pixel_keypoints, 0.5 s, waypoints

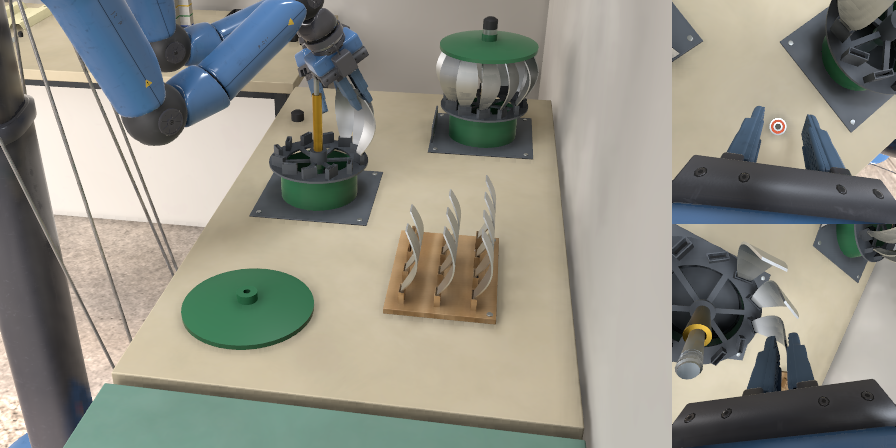R 43 -227 1498, 44 66 61, 79 -60 7, 13. L -5 -250 1738, 27 96 5, -85 27 -45, 46. Base. Camera 750, -1 -87 -50

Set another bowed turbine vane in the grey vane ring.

R518238468539330466556315464 L481238500
